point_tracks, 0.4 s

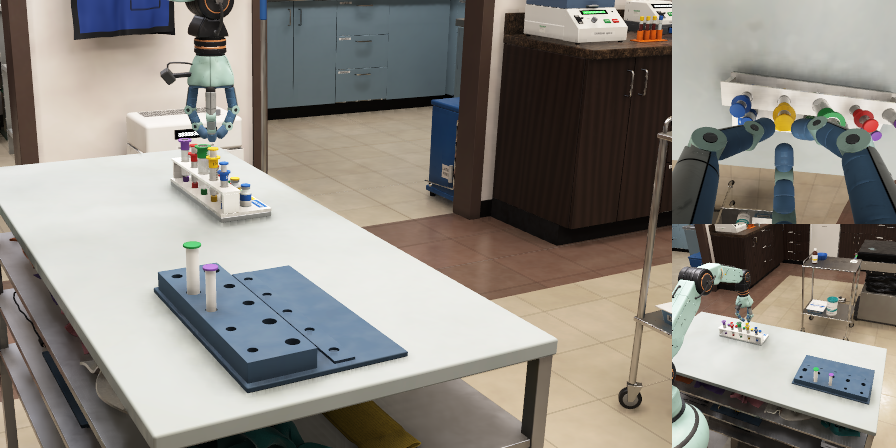R -237 -176 1779, -2 95 31, -10 -31 94, 18, tips 0 -18 147, 14 8 146, -14 8 146. Base. Camera 540, 2 -95 -31
0: (209.8, 68.6, 1.742)
1: (211.0, 133.4, 1.761)
2: (211.5, 129.2, 1.797)
3: (0.000, -0.018, 0.147)
4: (0.014, 0.008, 0.146)
5: (-0.014, 0.008, 0.146)
base: (0.000, 0.000, 0.000)

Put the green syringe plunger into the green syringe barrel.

0: (209.4, 68.0, 1.729)
1: (210.5, 134.3, 1.741)
2: (211.2, 128.1, 1.792)
3: (0.000, -0.025, 0.146)
4: (0.022, 0.013, 0.146)
5: (-0.021, 0.013, 0.146)
